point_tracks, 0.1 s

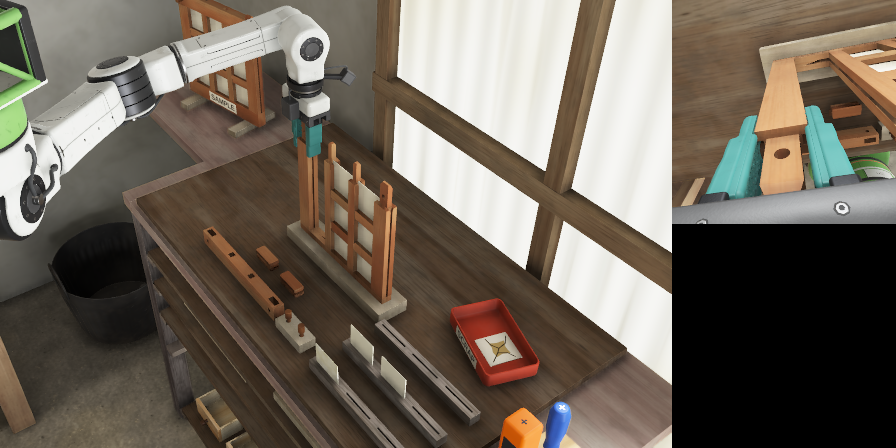R -57 -158 1551, 0 77 64, 58 53 -62, 35. Base. Camera 1980, 0 -77 -64
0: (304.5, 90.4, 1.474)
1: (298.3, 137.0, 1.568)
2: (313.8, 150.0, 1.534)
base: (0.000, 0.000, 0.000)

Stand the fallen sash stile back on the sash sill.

0: (303.9, 89.7, 1.473)
1: (296.8, 135.2, 1.571)
2: (315.4, 150.5, 1.530)
